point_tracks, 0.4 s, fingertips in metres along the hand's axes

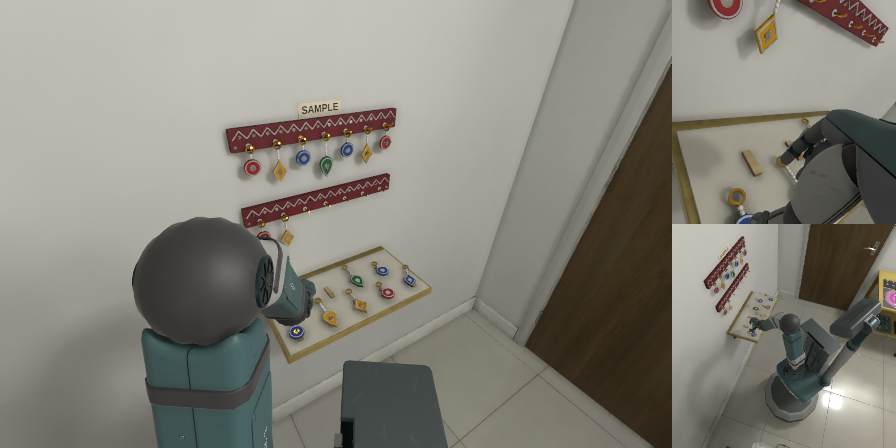R -105 223 803, -25 67 70, 41 -58 71, 38, tips 15 10 124, 15 84 126, 6 44 74. Base. Head -86 32. Camera 1511, 0 -85 -53
0: (303.4, 282.3, 0.719)
1: (290.1, 315.1, 0.782)
2: (300.9, 298.1, 0.824)
3 thumb: (0.015, 0.010, 0.124)
4 index: (0.015, 0.084, 0.126)
5 middle: (0.006, 0.044, 0.074)
base: (0.000, 0.000, 0.000)
head: (-1.501, 0.555)

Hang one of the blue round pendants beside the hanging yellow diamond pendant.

0: (302.6, 292.0, 0.742)
1: (291.4, 329.8, 0.788)
2: (301.0, 313.5, 0.834)
5 middle: (0.006, 0.044, 0.073)
head: (-1.499, 0.555)
